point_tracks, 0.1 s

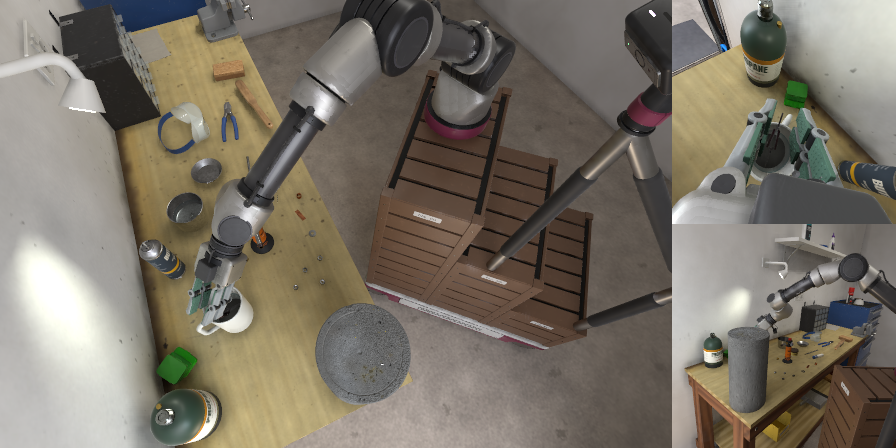R -271 175 726, -38 86 35, -84 -48 27, 30. Camera 1611, -2 -46 -89
0: (220.5, 259.6, 0.685)
1: (214.2, 313.5, 0.720)
2: (196.5, 300.5, 0.733)

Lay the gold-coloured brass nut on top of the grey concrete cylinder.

0: (224.8, 241.1, 0.671)
1: (219.1, 296.5, 0.708)
2: (200.9, 283.8, 0.721)
